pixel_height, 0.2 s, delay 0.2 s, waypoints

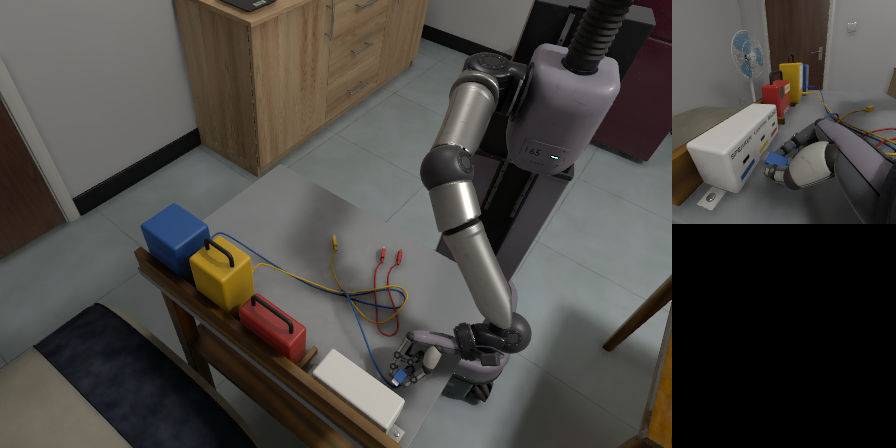R 165 749 341, -57 59 -57, -75 -9 66, 6, tips 13 25 105, 13 50 106, 5 37 56, -8 35 49. Base. Camera 788, 5 73 68, 100 -7 0

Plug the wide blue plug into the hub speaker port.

R399377037510497478494t500508498i501491498m500500501r500500500 B500500500
